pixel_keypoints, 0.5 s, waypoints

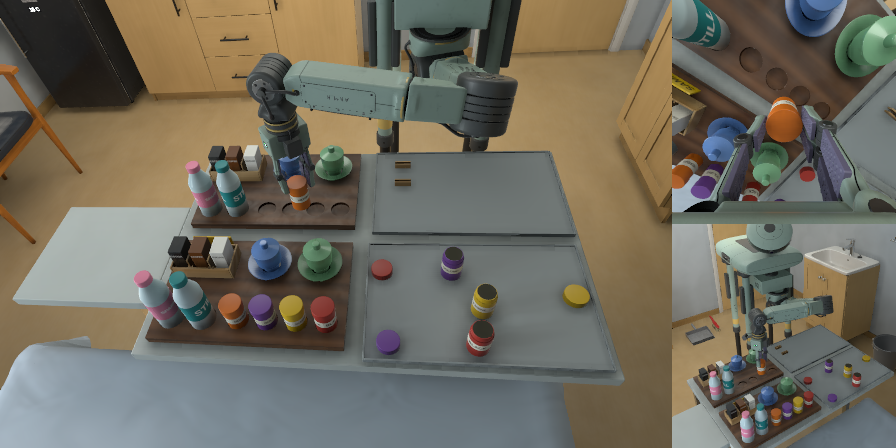R -87 -94 968, 11 65 75, 86 -44 25, 43. Base. Camera 804, -10 -65 -76

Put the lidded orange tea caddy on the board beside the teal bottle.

R408371553413441548431426548 B500500500
